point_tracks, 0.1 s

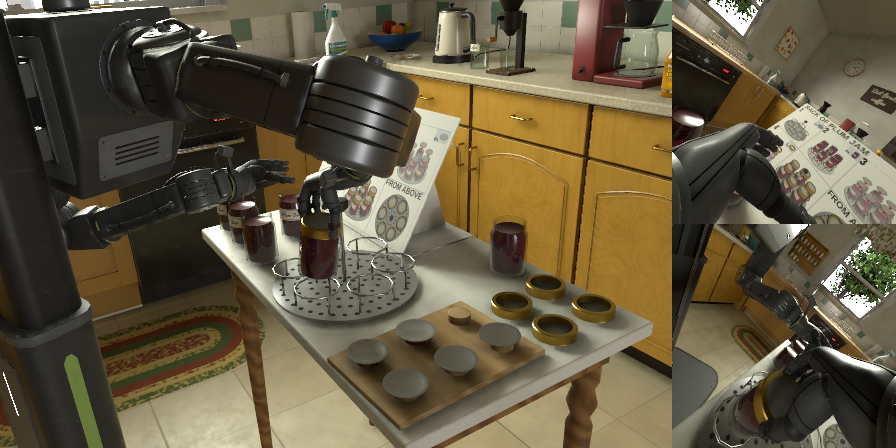R -27 -1 950, -6 88 48, -64 -40 66, 59, tips 13 5 105, 17 76 105, 3 77 105, -11 73 102, -22 71 93. L -99 -105 1181, 97 2 23, 21 39 -90, 81, tips 13 11 103, 18 -90 104, 3 -90 105, -11 -90 102, -23 -87 86. Base. Camera 532, -7 -92 -39
0: (322.3, 153.8, 0.893)
1: (333.7, 232.3, 0.924)
2: (303.9, 212.8, 0.976)
3: (0.013, 0.005, 0.105)
4: (0.017, 0.076, 0.105)
5: (0.003, 0.077, 0.105)
6: (-0.011, 0.073, 0.102)
7: (-0.022, 0.071, 0.093)
10: (226.3, 168.9, 1.153)
11: (289.7, 179.4, 1.136)
12: (283.1, 164.0, 1.226)
13: (0.013, 0.011, 0.103)
14: (0.018, -0.090, 0.104)
15: (0.003, -0.090, 0.105)
16: (-0.011, -0.090, 0.102)
17: (-0.023, -0.087, 0.086)
base: (0.000, 0.000, 0.000)

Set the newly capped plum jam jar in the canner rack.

0: (319.9, 161.3, 0.897)
1: (327.7, 237.2, 0.934)
2: (303.6, 221.3, 0.975)
3: (0.015, 0.043, 0.095)
4: (0.015, 0.054, 0.103)
5: (0.005, 0.064, 0.104)
6: (-0.009, 0.068, 0.102)
7: (-0.023, 0.073, 0.092)
10: (226.4, 168.9, 1.153)
11: (289.8, 179.3, 1.136)
12: (283.2, 164.0, 1.226)
13: (0.012, 0.010, 0.103)
14: (0.018, -0.089, 0.104)
